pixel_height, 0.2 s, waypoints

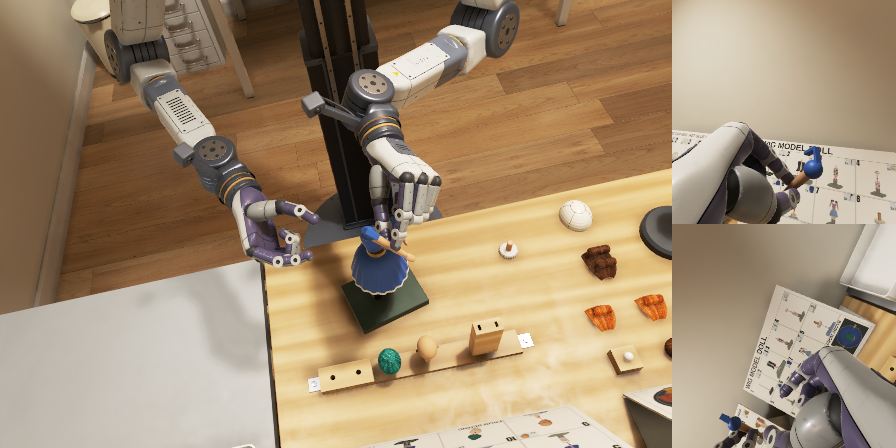R -128 574 368, 93 -20 -31, -22 36 -90, 21, tips 15 22 124, 15 71 125, 6 44 74, -10 40 66, -22 39 60. L -12 560 346, -17 54 -83, -64 57 50, 0, tips 15 -36 124, 17 -54 126, 6 -45 63, -10 -42 56, -22 -42 51. Base. Camera 861, -13 82 55, 99 15 0

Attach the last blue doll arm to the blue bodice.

R312228306505510486501t500500500i500500500m500500500r500500500l500499499 L383236311495492503500t502489496i501511496m500500500r499499500l501501500 B500500500
